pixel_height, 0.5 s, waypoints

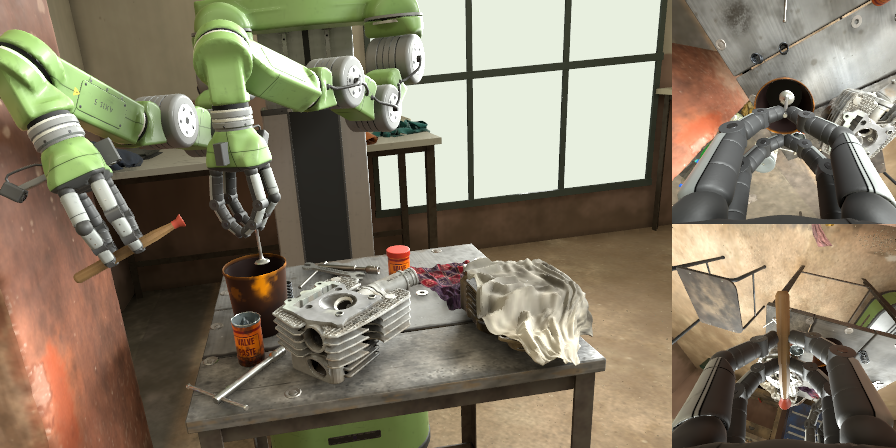R -295 199 617, 37 91 -16, -27 27 93, 7, tips 18 -12 146, 18 11 146, -18 11 145, -18 -12 145. L -157 222 753, 0 100 0, 93 0 -36, 0, tips 19 9 146, 18 -7 147, -18 -5 146, -18 6 145. Base. Camera 398, -3 29 96, 100 9 0

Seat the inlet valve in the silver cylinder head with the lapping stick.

R124249198500500499493t500525486i499464476m499466479r499535478 L266200214498496509500t500489495i500517492m500514493r500486493 B500500500
